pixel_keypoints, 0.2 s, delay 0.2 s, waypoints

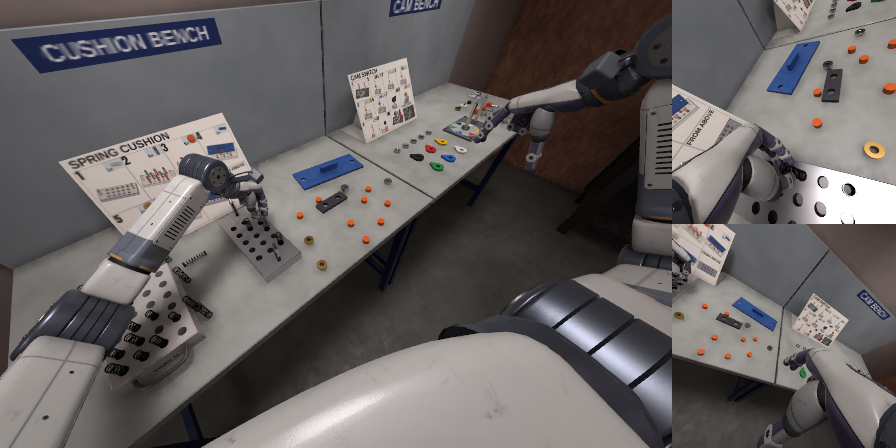R 344 -150 457, 0 65 76, -41 -69 59, 96, tips 15 -12 123, 23 106 124, 6 106 125, -10 41 66, -21 39 60. L -227 -29 678, 14 76 63, -10 65 -76, 8, tips 15 -35 124, 24 -57 126, 6 -58 125, -10 -43 56, -22 -42 51. Base. Camera 586, 0 -65 -76

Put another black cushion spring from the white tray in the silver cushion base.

R708290501t500500500i500500500m500500500r500499500l500500500 L409433510424488514426482504t502488495i498508497m500507497r500500500l500500500 B500501500
